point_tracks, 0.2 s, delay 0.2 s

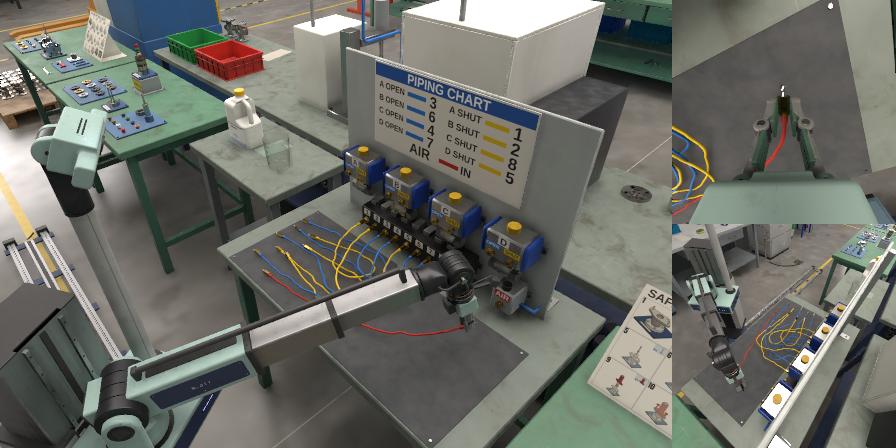R 354 268 1311, 29 70 65, 33 56 -76, 14. Base. Camera 1125, -4 -79 -61
0: (460.2, 295.3, 1.233)
1: (462.4, 317.6, 1.324)
2: (469.3, 326.7, 1.298)
base: (0.000, 0.000, 0.000)

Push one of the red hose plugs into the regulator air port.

0: (479.6, 289.6, 1.279)
1: (478.5, 311.3, 1.370)
2: (484.3, 315.4, 1.358)
